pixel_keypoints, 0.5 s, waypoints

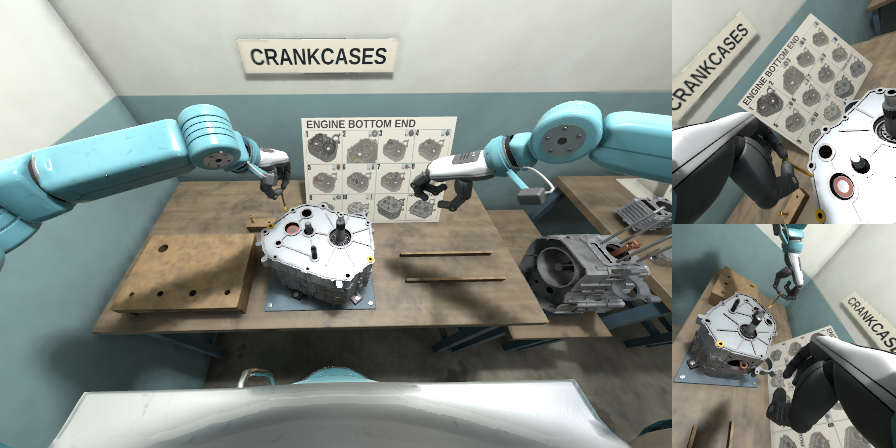R 205 -44 481, -3 59 80, -84 -45 30, 9, tips 18 30 106, 18 64 108, 6 43 74. L -130 -78 534, 0 61 79, -34 75 -57, 1, tips 17 -34 107, 18 -56 109, 7 -45 63. Base. Camera 653, 0 -61 -79

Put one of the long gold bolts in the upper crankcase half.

R620399500602474498586463502t500500500i500500500m500501500 L498398270497478317499470312t500493497i501507496m500500500 B500500500
